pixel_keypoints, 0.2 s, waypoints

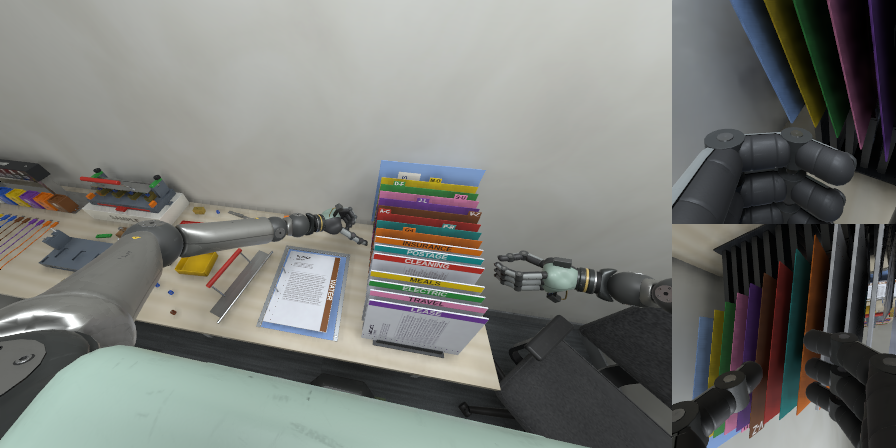R 484 119 649, -74 -11 66, -58 62 -54, 31, tips 0 -25 145, 23 24 147, 0 24 147, -23 24 147. L 78 -17 828, 86 -9 50, 31 88 -37, 55, tips 0 94 133, 23 22 98, 0 22 98, -23 22 98. Base. Head 10 50. Camera 797, 0 -64 -77

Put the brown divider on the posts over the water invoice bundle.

R715547535660528527658543536t500500500i500500500m500499500r500500499 L492496500524507497516477502t500500500i500500501m500500500r500500500 B500500500
